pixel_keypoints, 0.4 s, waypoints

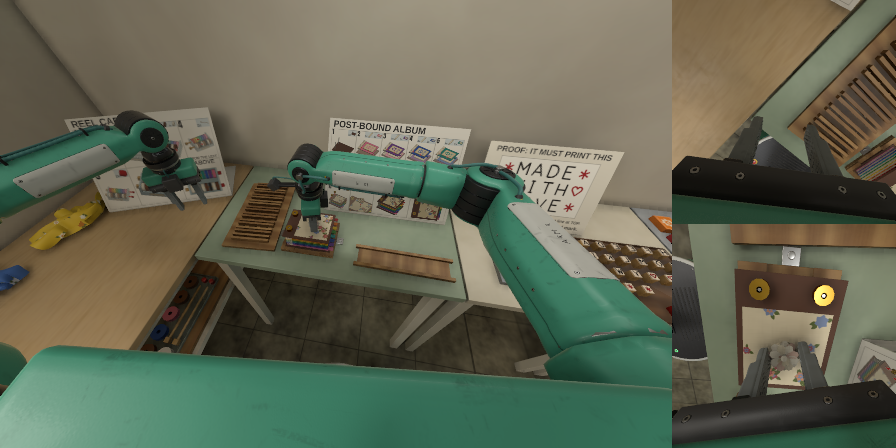R -67 -4 670, 0 63 77, -9 -77 63, 33. L -406 -61 632, 0 63 77, 91 -32 26, 49. Camera 1392, 0 -64 -77

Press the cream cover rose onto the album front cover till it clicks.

R473454507477507511477490502 L332414501
